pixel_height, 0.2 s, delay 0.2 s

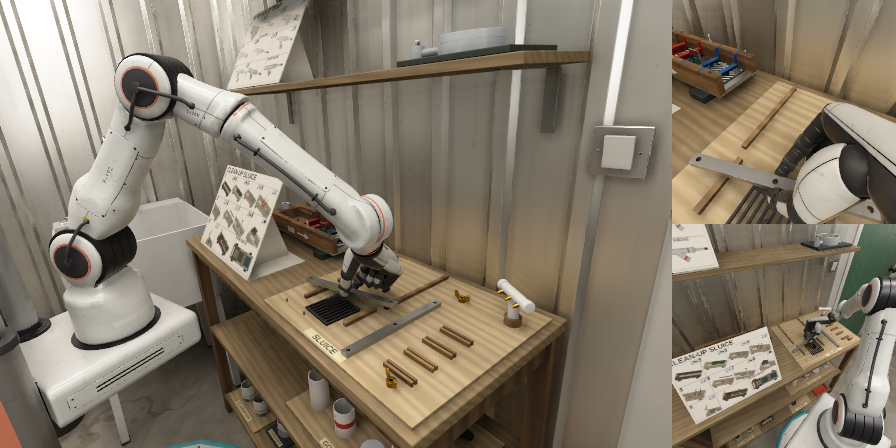R 5 443 803, -41 88 26, 67 10 73, 4, tips 21 47 176, 22 82 179, 9 63 94, -14 58 83, -31 58 75. Base. Camera 483, -2 33 94, 100 7 0

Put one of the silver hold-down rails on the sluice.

R350282053500500500496t502511497i502488496m500501495r500502497l500501497 B500500500
